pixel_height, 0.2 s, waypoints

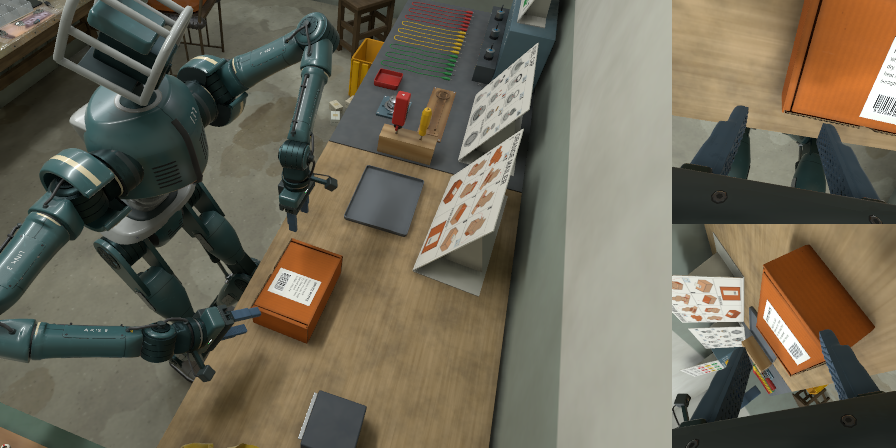R -150 955 508, 70 50 50, -50 85 -16, 60. L -50 929 794, 3 100 -3, -37 -2 -93, 60. Base. Camera 1100, 4 77 64, 100 -5 0

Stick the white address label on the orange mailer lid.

R246320144500500500500 L308192188500500494499 B500500500
